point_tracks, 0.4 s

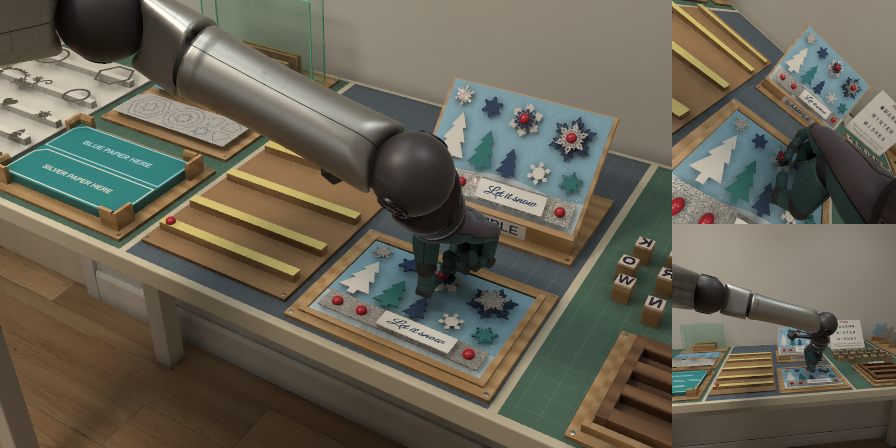R 119 68 991, 0 83 56, 54 -47 70, 9, tips 18 30 106, 18 64 107, 6 43 74, -10 40 66, -22 39 59. Base. Camera 644, -2 -81 -58
0: (446.8, 193.4, 0.924)
1: (433.8, 289.7, 0.981)
2: (445.3, 276.6, 1.001)
3: (0.018, 0.030, 0.106)
4: (0.018, 0.064, 0.107)
5: (0.006, 0.043, 0.074)
6: (-0.010, 0.040, 0.066)
7: (-0.022, 0.039, 0.059)
base: (0.000, 0.000, 0.000)

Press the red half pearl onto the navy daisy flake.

0: (413.0, 163.1, 0.917)
1: (401.7, 261.8, 0.974)
2: (414.2, 248.9, 0.995)
3: (0.018, 0.030, 0.107)
4: (0.017, 0.064, 0.108)
5: (0.007, 0.044, 0.074)
7: (-0.021, 0.039, 0.058)
